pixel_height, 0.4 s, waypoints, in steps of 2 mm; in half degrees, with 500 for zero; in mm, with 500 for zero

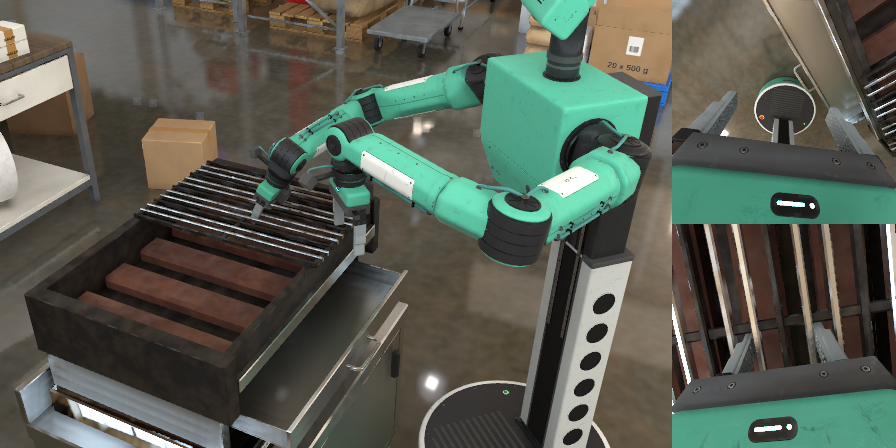R -194 1025 1725, -39 90 19, 43 0 90, 65. L 30 808 1277, 0 100 0, -32 0 95, 110. Camera 2017, 0 52 85, 100 -1 0

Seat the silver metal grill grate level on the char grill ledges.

R261209499500500503485 L348233604500500500500
